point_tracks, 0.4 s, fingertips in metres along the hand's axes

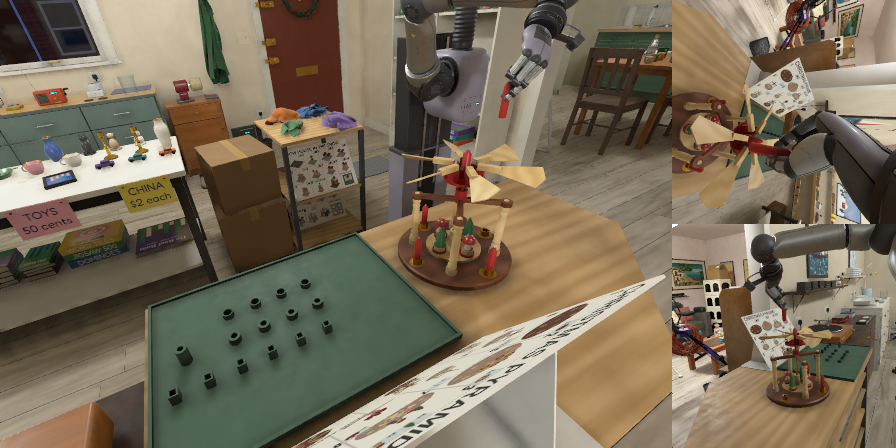R 327 -247 603, -42 69 59, -23 54 -81, 4, tips 13 26 105, 14 48 106, 5 37 58, -8 35 51. Base. Camera 485, -7 -84 -54
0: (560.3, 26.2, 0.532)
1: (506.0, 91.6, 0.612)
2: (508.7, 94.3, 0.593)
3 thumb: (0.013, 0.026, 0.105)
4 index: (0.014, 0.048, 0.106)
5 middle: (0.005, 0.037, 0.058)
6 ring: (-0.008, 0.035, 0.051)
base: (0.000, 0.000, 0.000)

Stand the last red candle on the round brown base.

0: (561.5, 33.9, 0.536)
1: (507.5, 98.1, 0.614)
2: (509.8, 100.5, 0.598)
3 thumb: (0.014, 0.031, 0.103)
4 index: (0.014, 0.043, 0.104)
5 middle: (0.005, 0.037, 0.057)
